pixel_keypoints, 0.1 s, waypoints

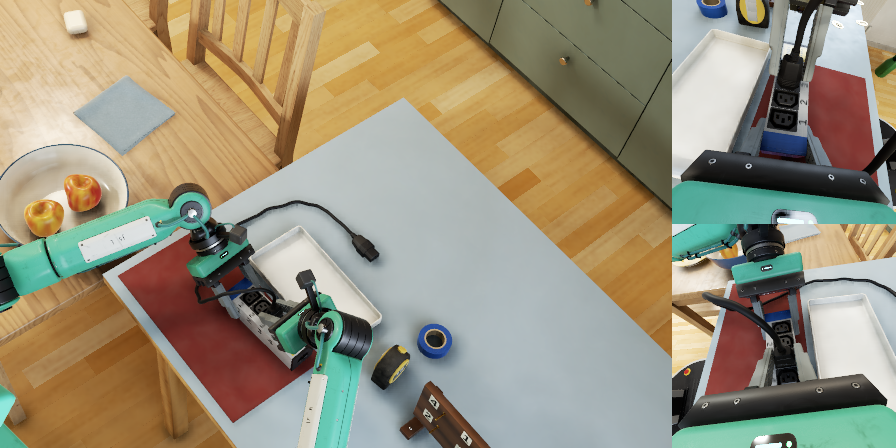R -109 155 1788, -59 -11 80, 71 -55 44, 29. L -164 142 1847, 44 83 34, -71 55 -44, 50. Camera 1656, 10 -54 -83

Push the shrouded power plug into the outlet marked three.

R476645499433632503442623496 L378541506397635508421606506
